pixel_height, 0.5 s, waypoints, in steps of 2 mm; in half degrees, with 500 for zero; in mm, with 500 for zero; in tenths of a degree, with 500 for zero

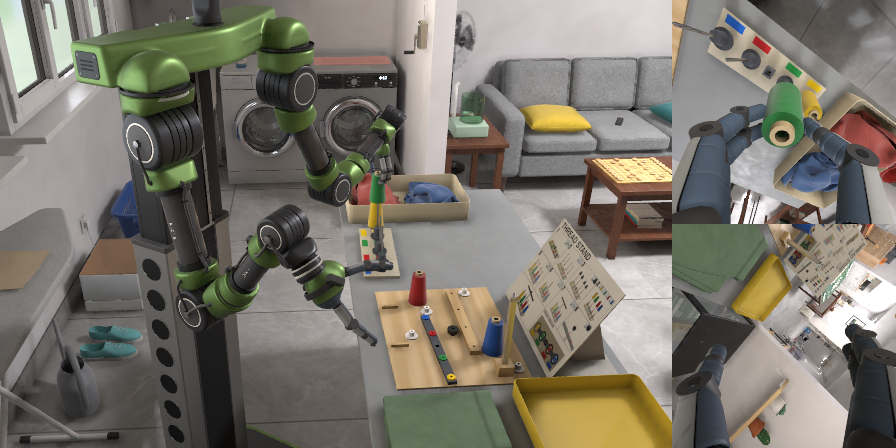R 75 702 1061, 84 50 21, 19 -65 74, 126, tips 0 -75 146, 12 74 147, -12 74 147. L 141 864 2074, 1 100 -1, -51 2 86, 34, tips 0 26 144, 12 -26 147, -12 -24 146. Base. Camera 1932, 0 45 89, 100 0 0

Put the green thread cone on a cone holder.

R376301615i500500500m500500500 L377200489500500500486t500490497i500511498m500506499 B500500500
